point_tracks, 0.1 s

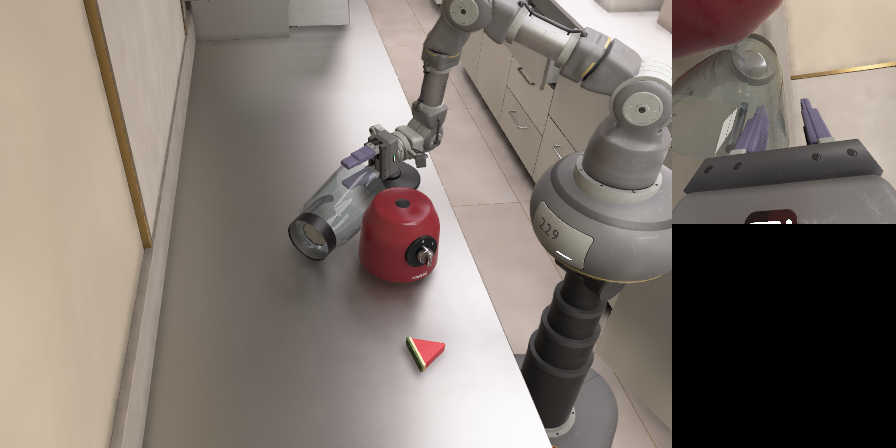R 29 -110 1371, -79 46 -41, -5 -72 -70, 46. Camera 918, 1 -77 -64
0: (389.8, 149.9, 1.421)
1: (348.8, 184.0, 1.394)
2: (347.6, 160.5, 1.348)

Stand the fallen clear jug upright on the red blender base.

0: (389.1, 151.0, 1.418)
1: (348.0, 185.2, 1.392)
2: (346.8, 161.7, 1.346)
